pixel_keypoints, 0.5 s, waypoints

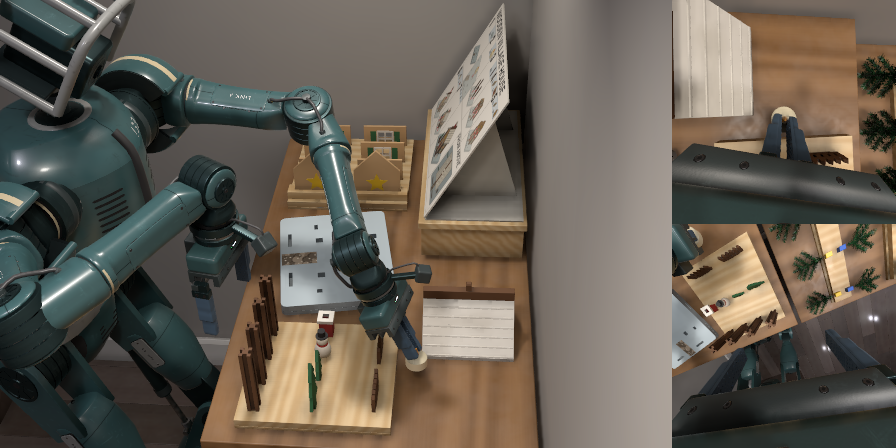R -159 110 1382, 6 80 60, -31 59 -75, 110. L 128 211 1590, 47 79 40, -35 58 -73, 9. Base. Camera 1202, -6 -80 -60

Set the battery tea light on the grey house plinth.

R380513501408568500373653500 L520524532549610534553598531 B500500500
